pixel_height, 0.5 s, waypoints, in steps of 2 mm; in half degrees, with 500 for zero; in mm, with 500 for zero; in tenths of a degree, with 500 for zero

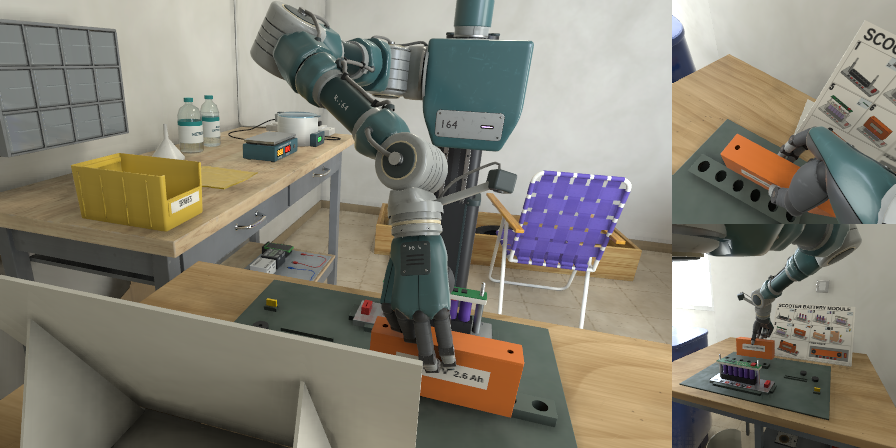R 141 324 461, 30 95 12, -26 20 -94, 32, tips 16 23 124, 24 70 126, 6 70 125, -10 40 60, -21 40 54. Base. Camera 1250, 1 35 94, 100 -4 0

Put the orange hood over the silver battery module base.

R442266491500500500485t502521495i499488497m500489496r499502497l500500498 B500500500
